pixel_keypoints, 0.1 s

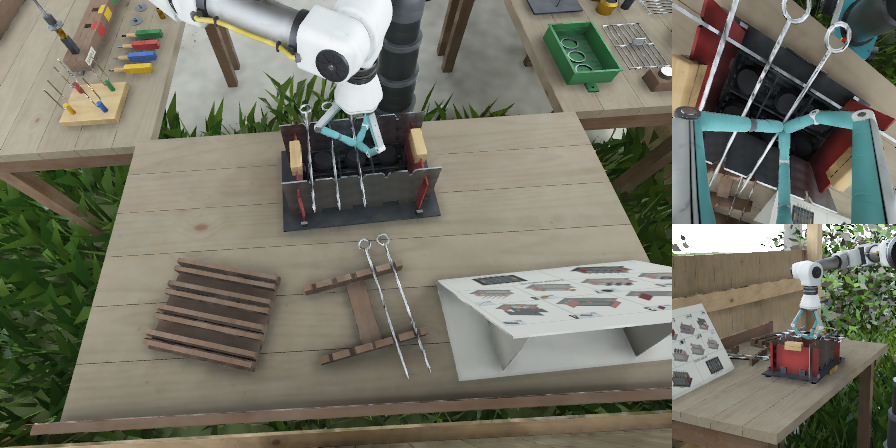R 46 -160 738, 4 44 90, 99 -10 1, 0, tips 0 -8 166, 4 3 168, -5 4 167. Base. Camera 697, -4 -45 -89

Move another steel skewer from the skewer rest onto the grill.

R521329501513392501525389501t500495501i505502499m495502499 B500500500
